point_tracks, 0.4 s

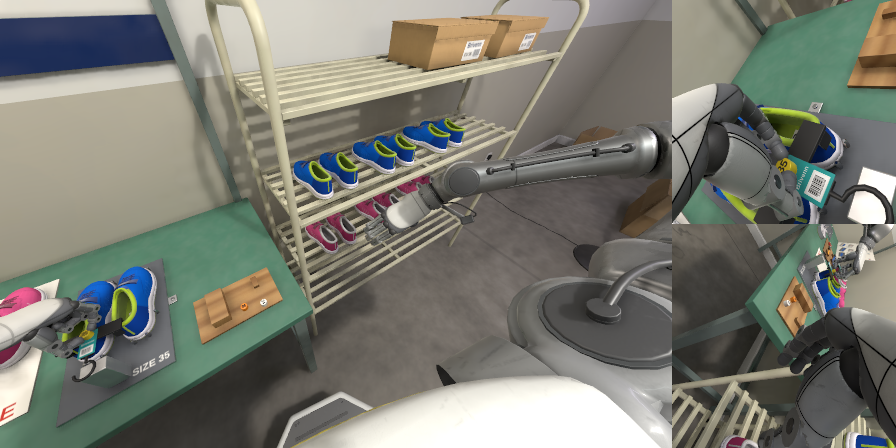R 138 26 627, -24 36 90, -86 36 -37, 70, tips 12 8 134, 25 94 136, 6 94 136, -11 94 131. L -544 242 488, 0 70 72, -13 71 -69, 4, tips 17 -36 122, 19 -65 123, 7 -47 70, -11 -45 62. Base. Camera 624, 0 -70 -72
0: (406.9, 216.0, 0.518)
1: (396.4, 226.5, 0.643)
2: (371.5, 238.7, 0.610)
3: (0.012, 0.008, 0.134)
4: (0.025, 0.094, 0.136)
5: (0.006, 0.094, 0.136)
6: (-0.011, 0.094, 0.131)
10: (32.3, 310.8, 0.402)
11: (80.6, 339.7, 0.480)
12: (90.4, 328.2, 0.497)
13: (0.017, -0.036, 0.122)
14: (0.019, -0.065, 0.123)
15: (0.007, -0.047, 0.070)
16: (-0.011, -0.045, 0.062)
base: (0.000, 0.000, 0.000)

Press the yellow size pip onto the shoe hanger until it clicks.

0: (407.0, 216.0, 0.518)
1: (396.5, 226.5, 0.643)
2: (371.6, 238.7, 0.610)
10: (30.6, 309.6, 0.400)
11: (80.2, 337.8, 0.479)
12: (88.5, 328.2, 0.493)
13: (0.017, -0.042, 0.120)
14: (0.019, -0.059, 0.121)
15: (0.007, -0.048, 0.068)
16: (-0.011, -0.046, 0.061)
